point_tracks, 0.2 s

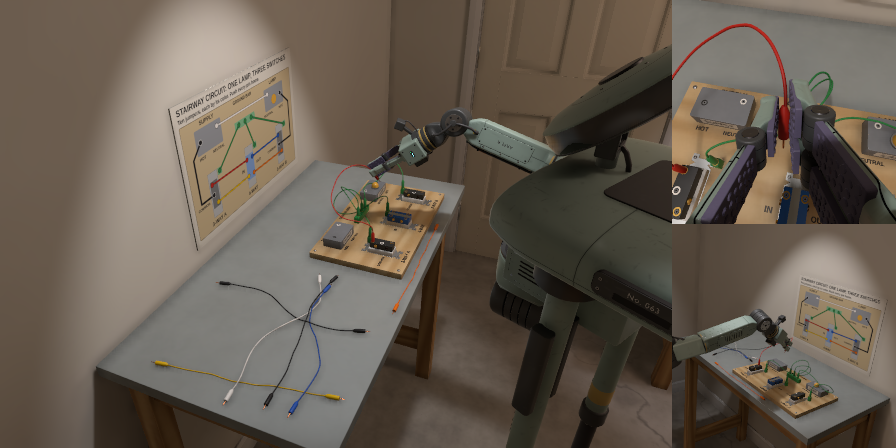R 108 -146 1402, -77 43 48, 22 -53 82, 7. Base. Camera 823, -2 -84 -54
0: (412.9, 146.3, 1.345)
1: (374.6, 170.9, 1.391)
2: (376.2, 166.4, 1.414)
base: (0.000, 0.000, 0.000)

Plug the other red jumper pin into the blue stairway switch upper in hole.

0: (419.5, 162.7, 1.349)
1: (380.7, 179.3, 1.414)
2: (383.3, 176.1, 1.429)
